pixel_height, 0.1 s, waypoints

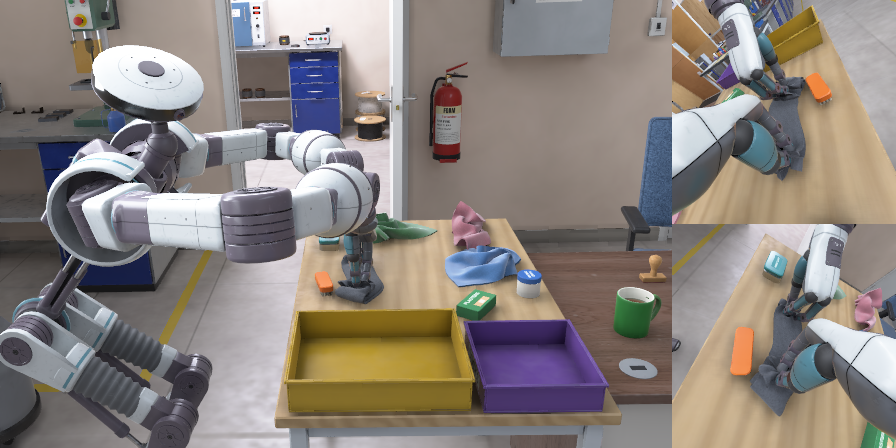R 28 713 1440, -7 96 -27, 26 28 93, 0, tips 22 51 154, 29 71 154, 7 68 154. L 28 735 1608, 0 100 0, -35 0 94, 0, tips 19 -46 153, 32 -61 154, 6 -64 154. Base. Camera 757, -1 37 93, 100 3 0

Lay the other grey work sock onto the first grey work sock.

R357277043500501499500t500503496i501499498m499502499 L354257019500500500500t505471488i496517492m501507496 B500500500
